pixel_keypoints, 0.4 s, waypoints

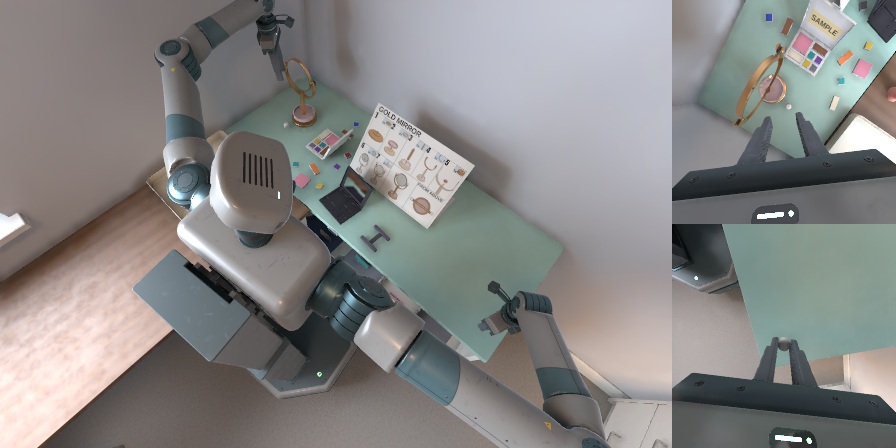R 478 320 1001, 0 45 89, 90 -40 20, 21. L -217 -593 1233, 10 46 88, -5 89 -46, 44. Base. Camera 1110, 0 -45 -89

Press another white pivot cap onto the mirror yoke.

R666638500645652501652645499 L433296619445336612443320608 B500500500
